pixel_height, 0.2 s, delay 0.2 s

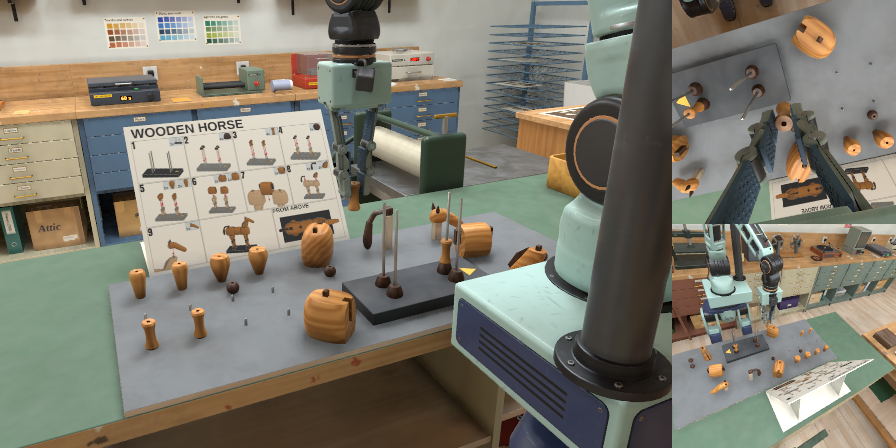R 24 256 830, -1 100 0, -91 -1 -41, 18. Base. Camera 479, -1 37 93, 100 2 0

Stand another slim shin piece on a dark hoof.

R383167240500500499491 B500500500
